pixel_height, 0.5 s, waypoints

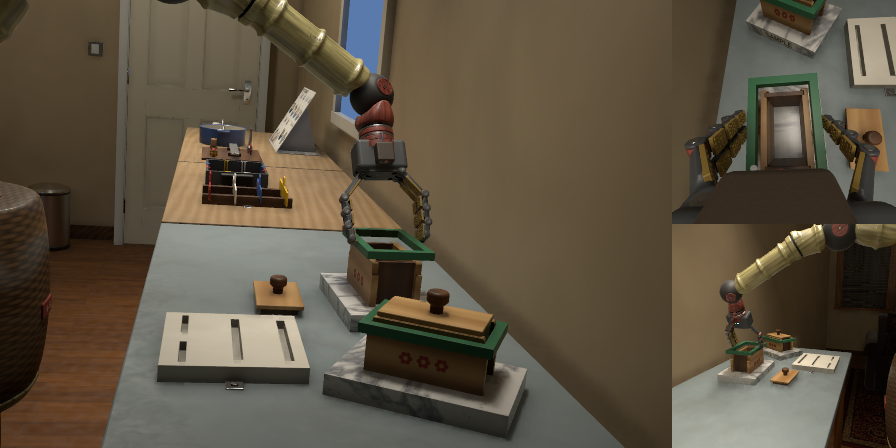R 117 308 1349, 16 85 -51, -97 5 -22, 115. Camera 439, 2 21 98, 100 -8 0

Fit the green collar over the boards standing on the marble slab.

R386243120500500500488
